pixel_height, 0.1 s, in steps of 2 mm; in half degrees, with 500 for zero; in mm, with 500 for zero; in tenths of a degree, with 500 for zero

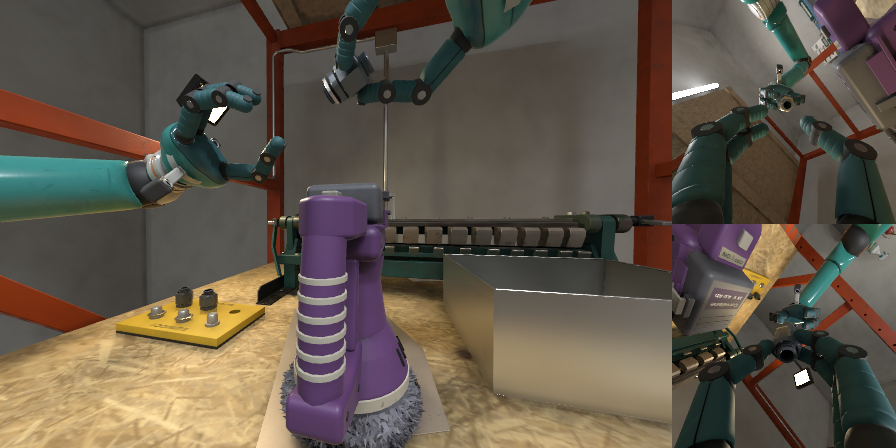R 24 -144 223, -83 41 39, -56 -60 -57, 21, tips 0 -19 145, 12 18 146, -12 19 147. L -87 -108 261, 89 -22 -41, 44 67 59, 35, tips 0 27 145, 12 -26 146, -12 -25 146. Base. Camera 1106, 0 1 100, 100 0 0

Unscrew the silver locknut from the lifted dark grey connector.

R342071624524491499485t500526488i500480492m500480492 L269115611492501496499t500500500i500500500m500500499 B500500500
